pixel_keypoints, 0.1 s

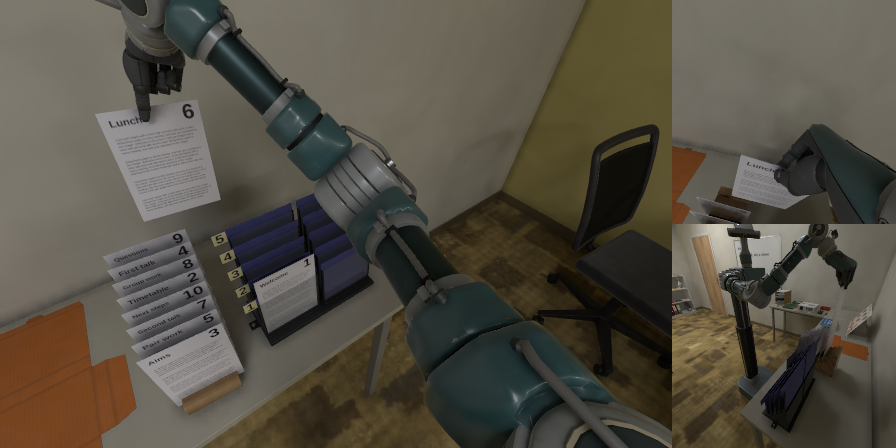R -306 -181 502, -32 75 58, -39 -66 64, 0, tips 15 41 124, 17 52 126, 6 44 63, -10 42 56, -22 41 51. Base. Camera 770, 0 -73 -69

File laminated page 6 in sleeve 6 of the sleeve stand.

R356204521352330515351322515t502512496i502489496m500500500r500500500l500500500 B500500500
